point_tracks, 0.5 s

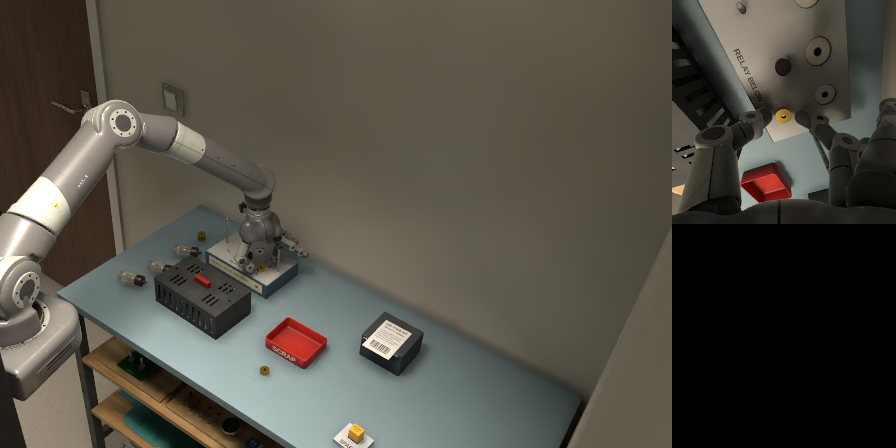R -207 111 1870, -4 79 61, 85 -30 43, 30, tips 0 -28 175, 30 122 159, 0 25 178, -30 121 161. Base. Camera 1272, 9 -81 -58
0: (258.6, 229.1, 1.796)
1: (251.9, 266.1, 1.859)
2: (268.1, 260.2, 1.881)
3: (0.000, -0.028, 0.175)
4: (0.030, 0.122, 0.159)
5: (0.000, 0.025, 0.178)
6: (-0.030, 0.121, 0.161)
base: (0.000, 0.000, 0.000)

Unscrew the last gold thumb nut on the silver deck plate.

0: (258.6, 229.1, 1.796)
1: (253.4, 265.6, 1.861)
2: (266.7, 260.7, 1.879)
3: (0.000, -0.023, 0.176)
4: (0.030, 0.124, 0.157)
5: (0.000, 0.021, 0.178)
6: (-0.030, 0.125, 0.157)
